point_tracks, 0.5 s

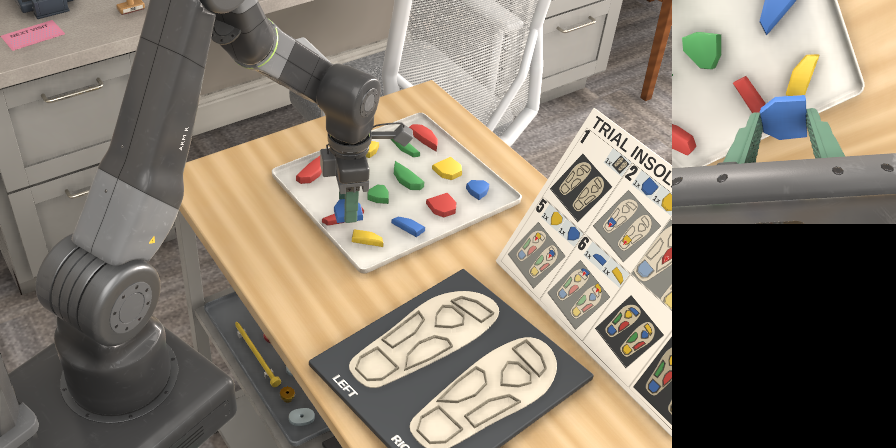R 20 -33 1561, -1 73 68, 16 67 -72, 45. Base. Camera 1102, 1 -74 -68
0: (348.3, 147.4, 1.480)
1: (343.9, 191.2, 1.585)
2: (350.3, 216.6, 1.538)
base: (0.000, 0.000, 0.000)

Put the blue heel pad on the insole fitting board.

0: (362.0, 209.4, 1.371)
1: (343.9, 261.7, 1.460)
2: (376.5, 271.8, 1.444)
